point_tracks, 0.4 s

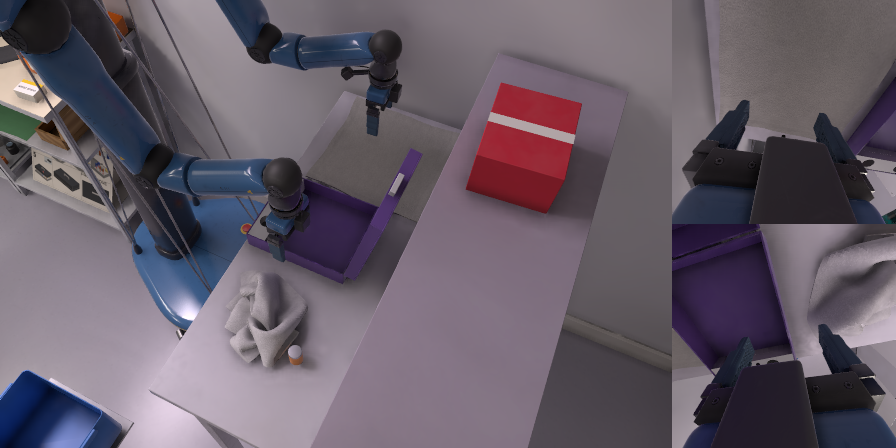R -100 31 1262, 1 54 84, -49 74 -47, 94. L 113 -277 1457, 1 54 84, -39 78 -49, 94. Base. Camera 1195, -1 -54 -84
0: (286.0, 206.9, 1.161)
1: (303.4, 218.2, 1.289)
2: (276.7, 256.7, 1.236)
10: (381.6, 80.6, 1.355)
11: (370.9, 131.0, 1.428)
12: (386.3, 100.6, 1.485)
base: (0.000, 0.000, 0.000)

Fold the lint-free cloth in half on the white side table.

0: (314.1, 184.7, 1.208)
1: (329.3, 208.2, 1.321)
2: (302.4, 223.1, 1.299)
10: (391.5, 77.1, 1.384)
11: (389.5, 121.3, 1.467)
12: (386.2, 102.1, 1.504)
base: (0.000, 0.001, 0.001)
